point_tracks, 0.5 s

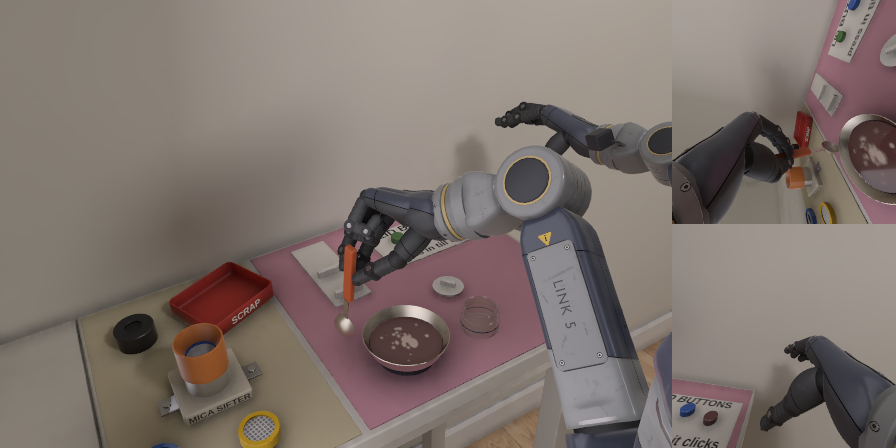R 291 -118 937, -58 39 72, -20 -92 34, 96, tips 15 -12 123, 21 106 124, 4 106 125, -13 107 122, -28 104 102. L 25 53 668, -62 73 30, 39 61 -69, 2, tips 16 -38 123, 22 -50 122, 8 -60 125, -10 -44 55, -22 -42 51. Base. Camera 1358, -7 -84 -53
0: (578.4, 112.4, 0.850)
1: (524.4, 182.9, 0.917)
2: (502.9, 120.3, 0.956)
3: (0.015, -0.012, 0.123)
4: (0.021, 0.106, 0.124)
5: (0.004, 0.106, 0.125)
6: (-0.013, 0.107, 0.122)
7: (-0.028, 0.104, 0.102)
10: (425.1, 192.3, 0.633)
11: (360.3, 275.1, 0.661)
12: (352.5, 262.6, 0.676)
13: (0.016, -0.038, 0.123)
14: (0.022, -0.050, 0.122)
15: (0.008, -0.060, 0.125)
16: (-0.010, -0.044, 0.055)
17: (-0.022, -0.042, 0.051)
base: (0.000, 0.000, 0.000)

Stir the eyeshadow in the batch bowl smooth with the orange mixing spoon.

0: (578.5, 112.3, 0.851)
1: (524.4, 182.8, 0.917)
2: (503.0, 120.3, 0.956)
10: (438.0, 204.5, 0.626)
11: (362.4, 282.0, 0.646)
12: (357.9, 271.6, 0.662)
13: (0.011, -0.045, 0.121)
14: (0.023, -0.055, 0.124)
15: (0.006, -0.051, 0.121)
16: (-0.011, -0.043, 0.056)
